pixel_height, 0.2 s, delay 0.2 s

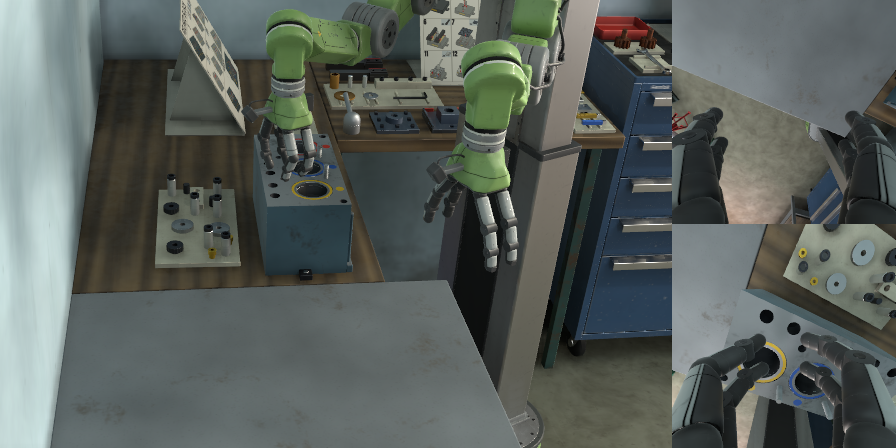R -44 824 1595, 1 100 1, -58 0 82, 36, tips 18 -27 146, 18 26 147, -18 26 147, -18 -26 147. L 239 726 1214, 0 100 0, -52 0 85, 126, tips 18 74 147, 18 -74 147, -18 -74 147, -18 74 147. Base. Camera 1017, 3 51 86, 100 -6 0

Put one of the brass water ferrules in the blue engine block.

R255163188508487490485t500507500i500493499m500493499r500508499 L468234291 B500500500
